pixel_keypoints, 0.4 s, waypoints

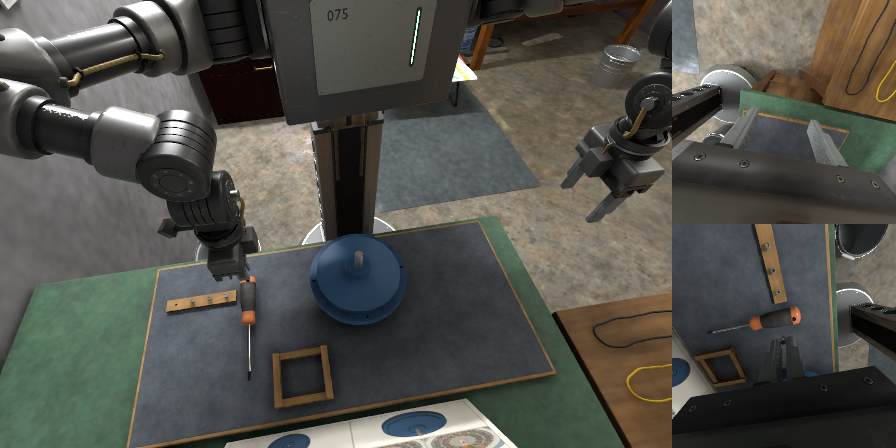R -172 87 620, 3 58 81, -16 -80 58, 8. L 441 -45 598, 4 58 81, 16 80 -58, 69. Base. Camera 672, -4 -58 -81

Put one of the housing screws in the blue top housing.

R477470439484540452482525446 L788384500758490500729434500
